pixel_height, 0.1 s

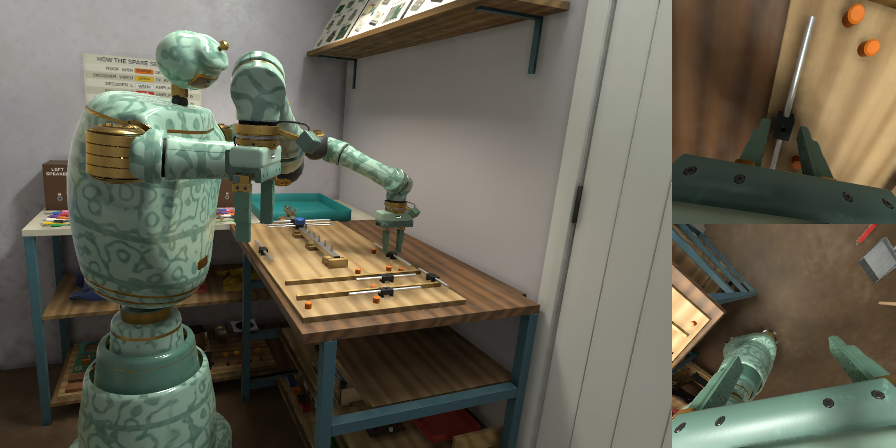R -114 169 691, 0 100 0, -13 0 -99, 110. L 200 394 1392, 0 100 -1, -93 0 -37, 36. Base. Camera 440, 1 23 97, 100 -6 0

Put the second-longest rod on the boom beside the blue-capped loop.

R255223271 L391250038500500500500 B500500500
